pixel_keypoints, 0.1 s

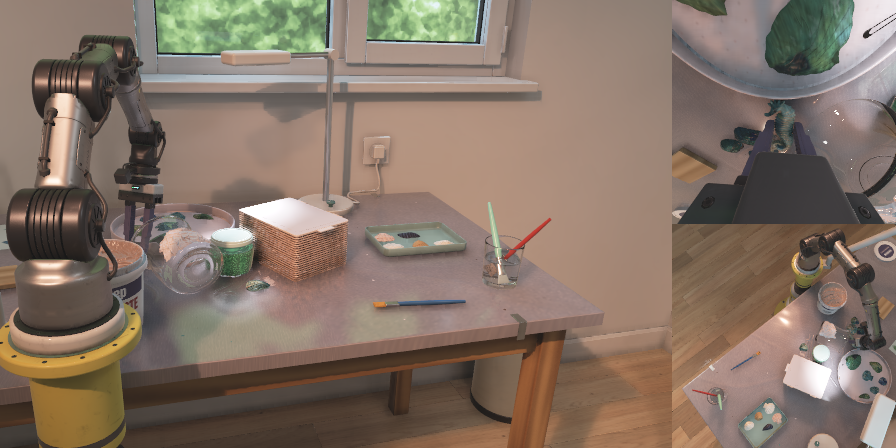R -416 50 1270, -11 99 10, 96 13 -25, 28. Camera 541, 4 -94 -34

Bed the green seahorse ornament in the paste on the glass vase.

R304423496290507494307511496
